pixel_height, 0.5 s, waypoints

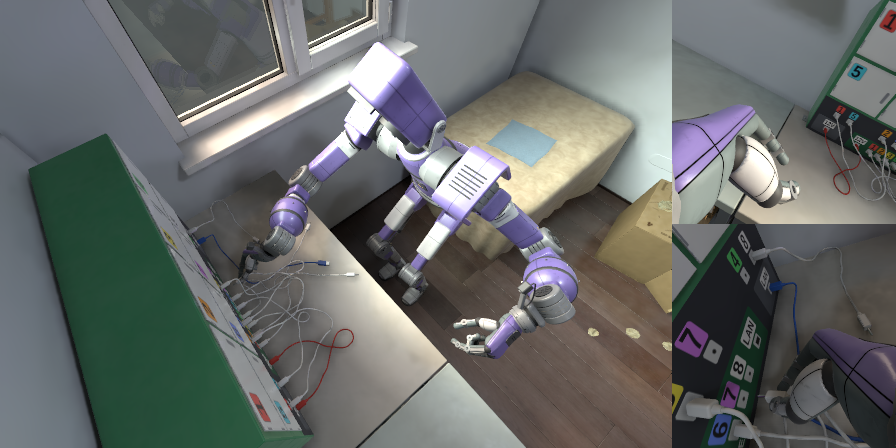R -380 953 421, -47 61 -64, -52 39 76, 1, tips 17 36 124, 16 58 125, 7 44 64, -10 43 57. L 243 844 202, -79 54 28, 33 0 94, 12, tips 15 -27 124, 15 -66 126, 7 -43 74, -10 -40 66. Base. Camera 1006, -6 84 54, 100 7 0

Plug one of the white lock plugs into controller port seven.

R238280045500502500499t500506498i501493498m500500499r500500500 L457333163500500500501t500500501i500500500m500500500r500501500 B500500500
